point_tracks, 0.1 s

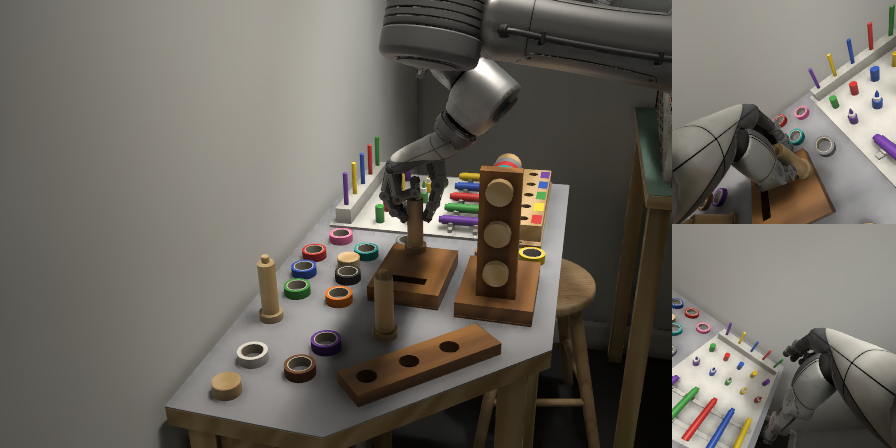R 224 -291 1343, 6 91 42, -95 -9 31, 104, tips 9 -10 133, 25 112 135, 7 113 135, -11 113 131. L 128 -19 1141, 5 91 42, 95 9 -30, 20, tips 15 -31 134, 25 -68 136, 7 -67 136, -11 -45 63. Base. Camera 558, -5 -91 -42
0: (453.3, 5.0, 1.293)
1: (485.3, 70.8, 1.324)
2: (420.4, 69.6, 1.362)
3: (0.009, -0.010, 0.133)
4: (0.025, 0.112, 0.135)
5: (0.007, 0.113, 0.135)
6: (-0.011, 0.113, 0.131)
10: (414.0, 140.3, 1.091)
11: (426.1, 212.3, 1.135)
12: (401.8, 210.1, 1.147)
13: (0.015, -0.031, 0.134)
14: (0.025, -0.068, 0.136)
15: (0.007, -0.067, 0.136)
16: (-0.011, -0.045, 0.063)
base: (0.000, 0.000, 0.000)

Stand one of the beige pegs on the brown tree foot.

10: (413.9, 140.6, 1.091)
11: (421.2, 212.0, 1.138)
12: (406.4, 210.7, 1.146)
13: (0.016, -0.036, 0.133)
14: (0.025, -0.066, 0.135)
15: (0.007, -0.064, 0.134)
16: (-0.011, -0.045, 0.064)
